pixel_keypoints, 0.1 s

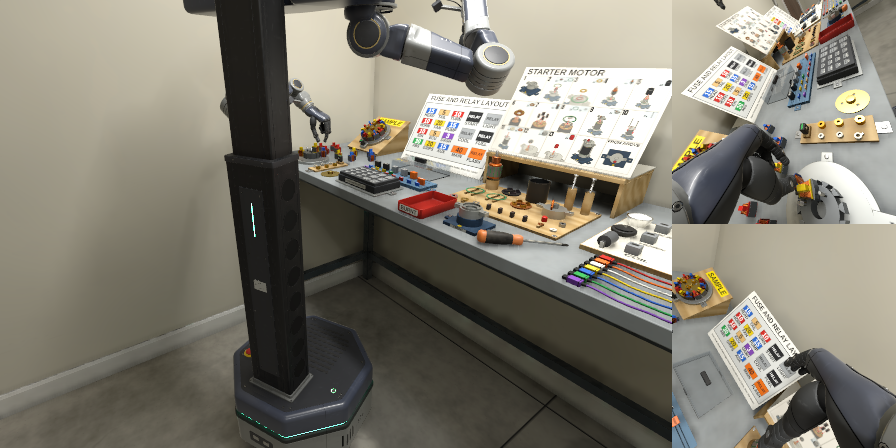R 414 -497 1190, 1 92 40, 50 -35 79, 96, tips 15 -12 123, 21 106 124, 4 106 125, -13 107 122, -28 104 102. L -61 -361 1592, 7 92 38, -94 -7 35, 6, tips 15 -31 124, 16 -62 126, 6 -43 74, -10 -40 66, -21 -39 59. Base. Camera 1267, -1 -91 -40

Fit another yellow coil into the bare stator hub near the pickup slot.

R633203500 L487330507486372510493373502t500501500i500499500m500500500r500500500l500500500 B500500500
